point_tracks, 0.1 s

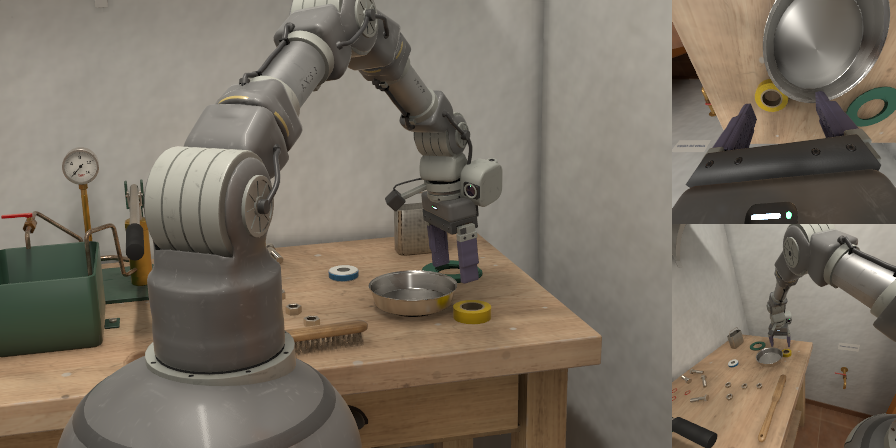R 195 69 1639, 13 94 32, -39 -25 89, 84. Camera 609, -4 -96 -27
0: (446.5, 195.6, 1.601)
1: (469.8, 274.1, 1.593)
2: (438.3, 256.2, 1.685)

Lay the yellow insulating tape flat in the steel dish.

0: (450.1, 197.4, 1.600)
1: (468.5, 277.3, 1.586)
2: (447.9, 258.1, 1.685)
